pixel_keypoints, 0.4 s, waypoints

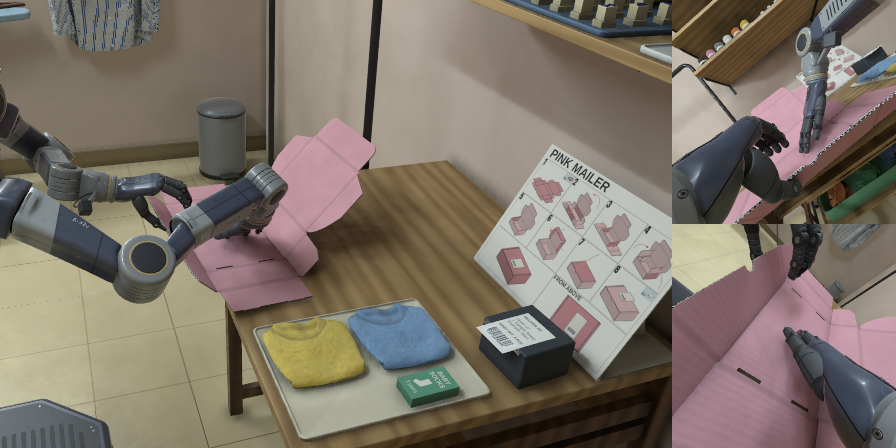R -194 80 1510, 1 92 39, -42 -35 84, 31, tips 56 104 74, 26 144 96, -1 156 98, -18 145 98, -39 121 88. L -350 -19 1533, 59 63 51, -78 61 15, 51, tips 15 -10 124, 21 -76 126, 4 -75 125, -13 -76 122, -27 -79 110. Base. Camera 1596, 5 -87 -49

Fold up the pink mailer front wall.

R405481505412564505406555496t500500500i501499501m505486515r500500499l499502497 L330427520359491518377469520t500484500i500500500m500500500r500500500l500499500 B500500500
